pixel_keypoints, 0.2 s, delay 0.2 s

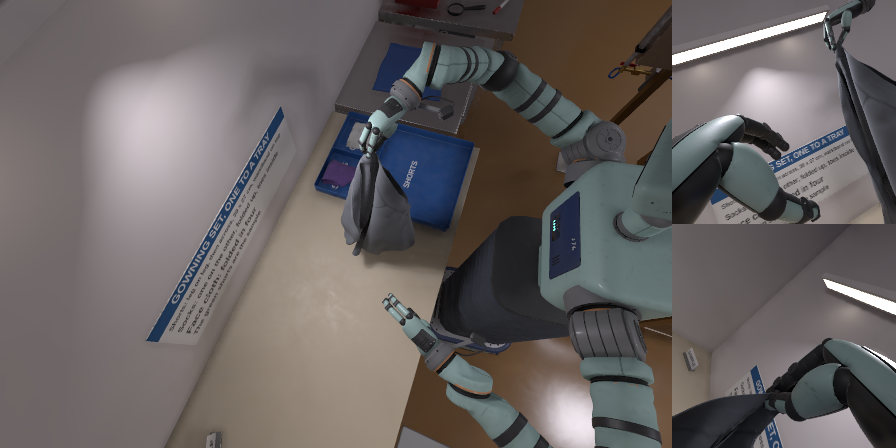R 69 -152 679, -31 63 71, -72 33 -61, 0, tips 14 32 105, 18 40 105, 3 37 105. L 146 185 728, -26 -38 89, 73 52 44, 57, tips 13 -4 105, 18 -74 105, 4 -74 105. Base. Camera 1213, -10 -38 -92

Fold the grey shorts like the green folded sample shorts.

R556316499535389502527393496t505542471i496472481m502486490 L591676498576631501552608496t500500500i500500500m500500500 B500500500
